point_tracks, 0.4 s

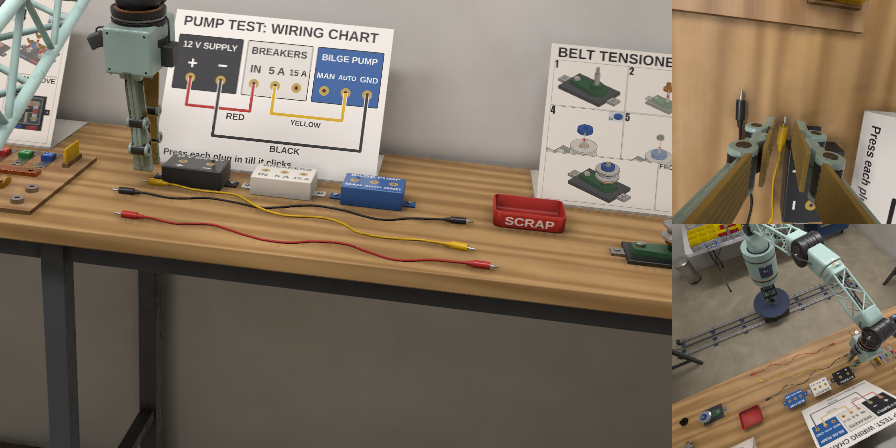R -330 -121 1664, -5 88 48, 20 -46 87, 21. Camera 586, 7 -93 -37
0: (141.9, 88.3, 1.606)
1: (140.9, 158.2, 1.646)
2: (149.7, 148.7, 1.682)

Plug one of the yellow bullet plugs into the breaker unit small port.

0: (143.2, 104.4, 1.619)
1: (142.2, 173.3, 1.659)
2: (150.8, 163.6, 1.695)
